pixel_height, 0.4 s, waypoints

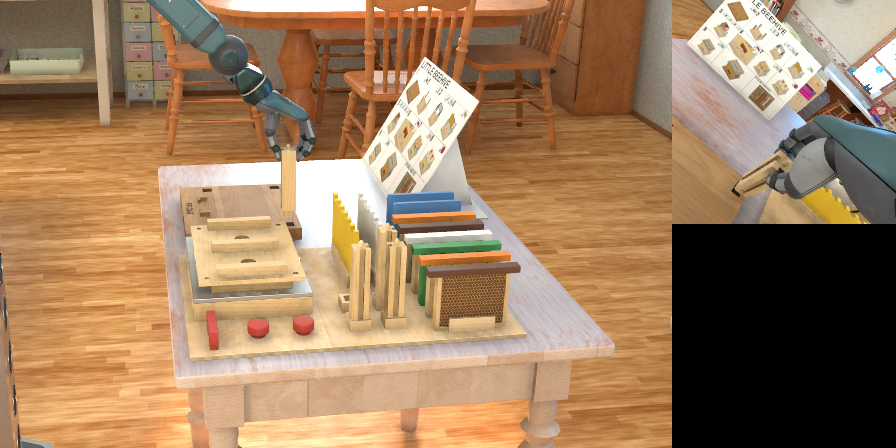R -81 626 1951, 2 100 0, 98 -2 19, 21, tips 16 30 124, 23 66 125, 6 66 125. Base. Camera 804, 1 37 93, 100 -2 0

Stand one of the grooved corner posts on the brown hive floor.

R287158168500500500485t501517495i499491498m499493498 B500500500
